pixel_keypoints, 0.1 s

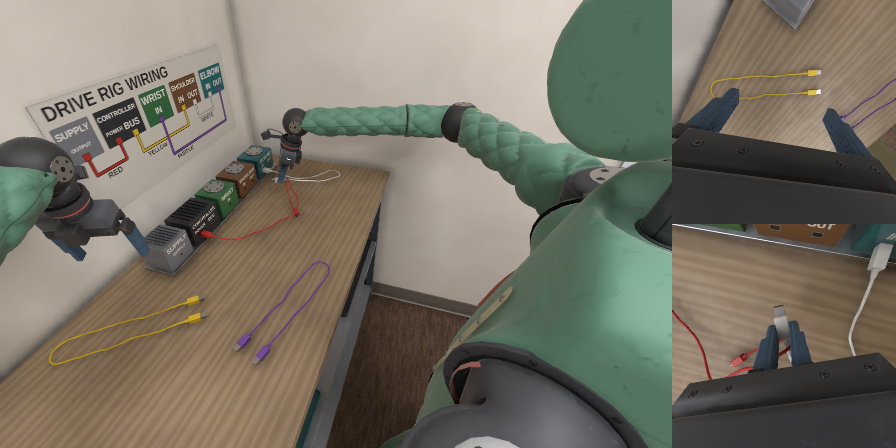R -194 -162 1109, -34 75 57, -10 -63 77, 15. L -439 54 615, -1 65 76, 100 -6 7, 110. Base. Camera 1485, 0 -77 -64

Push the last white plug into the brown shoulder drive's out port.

R444389517436433531438428520 L238477499 B500500500
